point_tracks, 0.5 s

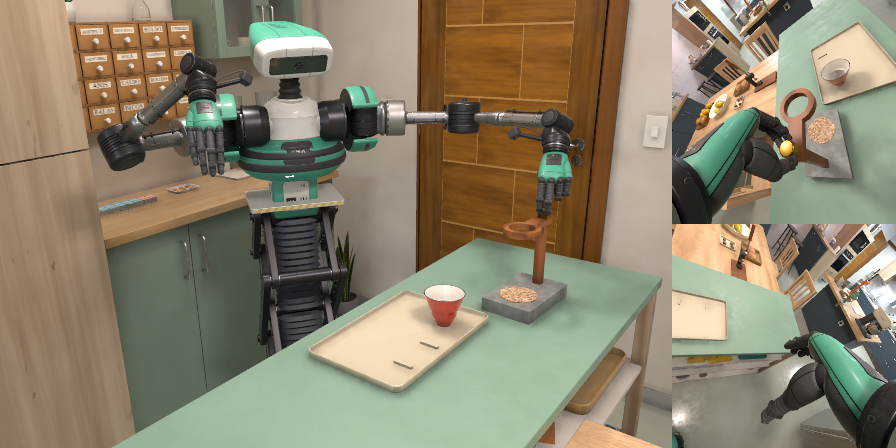R -259 -131 1308, 3 95 31, 24 30 -92, 96, tips 15 -12 123, 21 106 124, 4 106 125, -13 107 122, -28 104 102. L 509 -38 1475, 4 95 30, 34 -30 89, 21, tips 18 -28 124, 24 -65 126, 7 -62 125, -10 -43 56, -22 -42 51. Base. Camera 674, -3 -95 -31
0: (210.1, 106.6, 1.270)
1: (213.8, 157.4, 1.361)
2: (217.0, 168.3, 1.254)
3: (0.015, -0.012, 0.123)
4: (0.021, 0.106, 0.124)
5: (0.004, 0.106, 0.125)
6: (-0.013, 0.107, 0.122)
7: (-0.028, 0.104, 0.102)
10: (547.1, 159.2, 1.439)
11: (543.9, 205.4, 1.493)
12: (543.4, 209.9, 1.457)
13: (0.018, -0.028, 0.124)
14: (0.024, -0.065, 0.126)
15: (0.007, -0.062, 0.125)
16: (-0.010, -0.043, 0.056)
17: (-0.022, -0.042, 0.051)
base: (0.000, 0.000, 0.000)

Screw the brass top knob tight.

0: (209.8, 106.4, 1.271)
1: (213.6, 157.2, 1.362)
2: (216.8, 168.1, 1.255)
10: (546.4, 159.0, 1.439)
11: (543.6, 205.9, 1.487)
12: (542.5, 208.8, 1.464)
13: (0.014, -0.058, 0.112)
14: (0.021, -0.046, 0.119)
15: (0.006, -0.050, 0.119)
16: (-0.010, -0.042, 0.056)
17: (-0.021, -0.041, 0.052)
